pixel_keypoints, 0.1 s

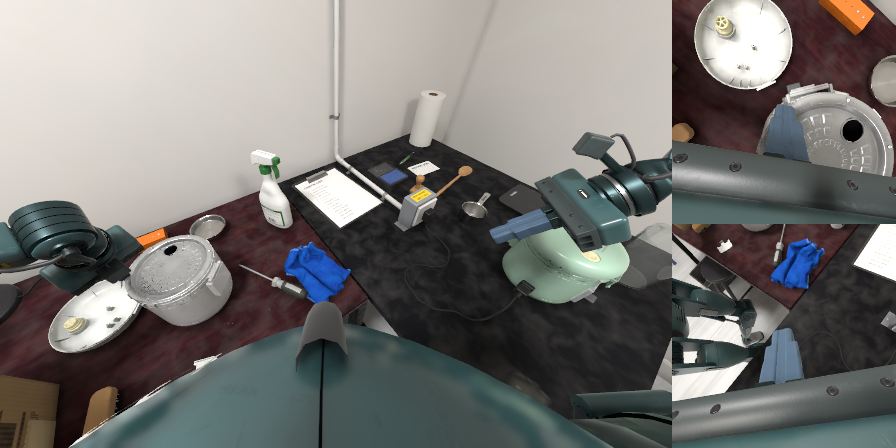R 274 17 372, -70 42 58, 13 -73 68, 0. L -442 103 459, -38 45 81, 49 -64 59, 0. Base. Head -2 47. Camera 581, 0 -68 -74

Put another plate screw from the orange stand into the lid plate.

R761462500666523495659505505 L256543501293564508277582493 B500500500
